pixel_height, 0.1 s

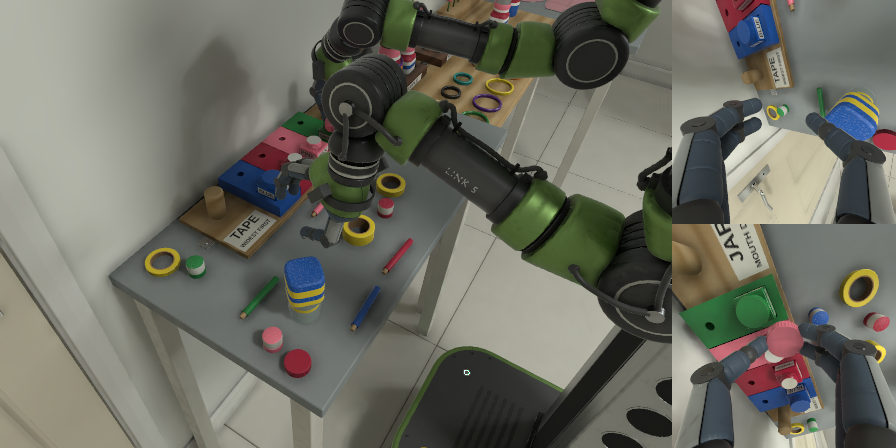R 17 581 835, 4 100 -4, 68 -6 -73, 30, tips 0 -24 145, 12 23 146, -12 22 147. L -36 517 517, -49 78 39, 43 60 -67, 47, tips 0 33 145, 12 -31 146, -12 -32 146. Base. Camera 689, 2 72 69, 100 -3 0

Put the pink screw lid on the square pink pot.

R313127095500464501485t500518494i500485495m500483494 L296240171519442491501t500500500i500500500m500500500 B500500500
